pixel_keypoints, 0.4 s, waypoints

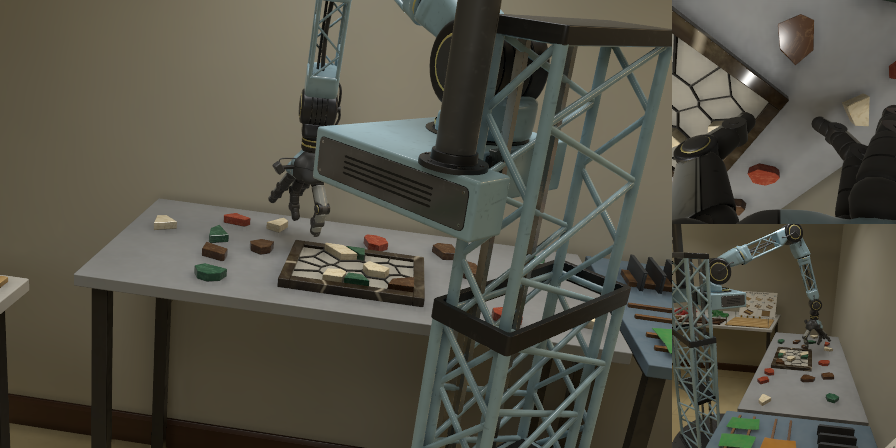R -74 -12 1860, -12 93 35, -50 -36 79, 78, tips 0 -52 176, 30 124 157, 0 50 178, -30 125 157. Base. Camera 681, 11 -94 -33

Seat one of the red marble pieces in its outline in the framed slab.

R436408536448484544414467526t500500500i500499500m500500500r500500500 B500500500
